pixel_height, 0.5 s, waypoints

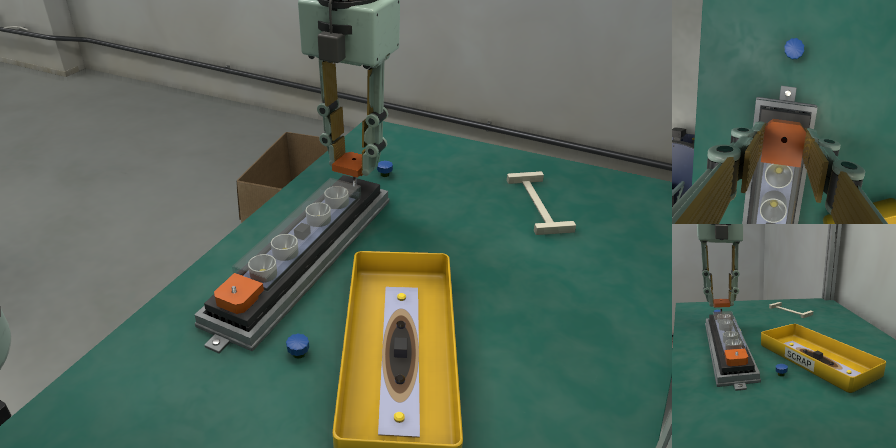R 6 478 876, 0 100 0, 86 0 -51, 45. Camera 578, -2 57 82, 100 4 0

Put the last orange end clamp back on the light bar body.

R352157091500500500494
